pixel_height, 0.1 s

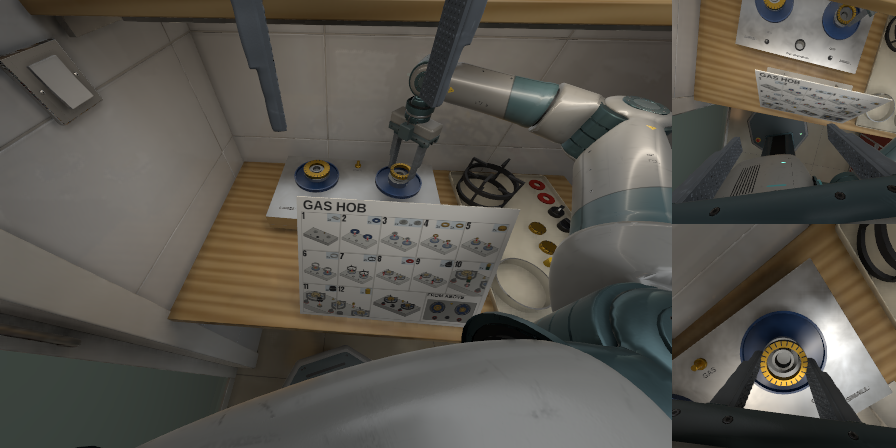R 205 459 554, 0 100 0, 65 0 -76, 65. L 20 87 196, 1 100 0, 96 -1 27, 128. Base. Camera 582, 0 80 60, 100 0 0

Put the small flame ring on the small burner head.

R400169121500500500489 L359097495 B500500500
